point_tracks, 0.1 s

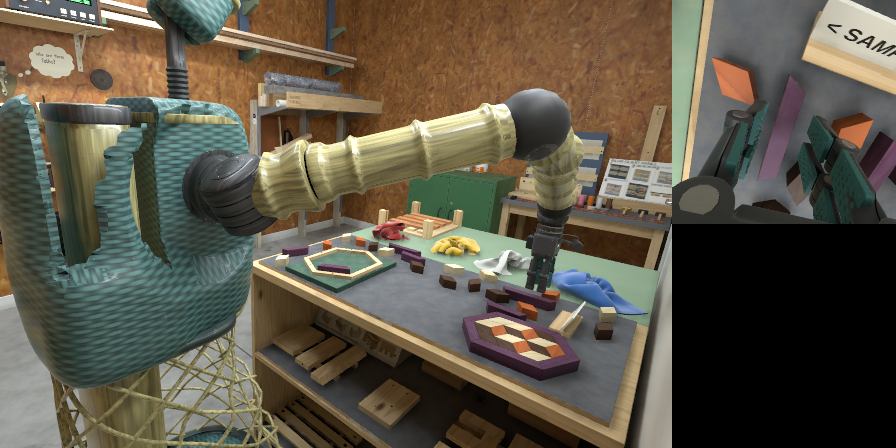R 582 167 1069, -5 96 27, -67 17 -73, 43. Base. Camera 508, 4 -96 -27
0: (546.1, 241.4, 1.037)
1: (540.7, 278.1, 1.092)
2: (534.8, 284.2, 1.046)
base: (0.000, 0.000, 0.000)

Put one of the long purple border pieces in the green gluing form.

0: (545.8, 241.3, 1.039)
1: (540.3, 278.0, 1.093)
2: (534.4, 284.1, 1.048)
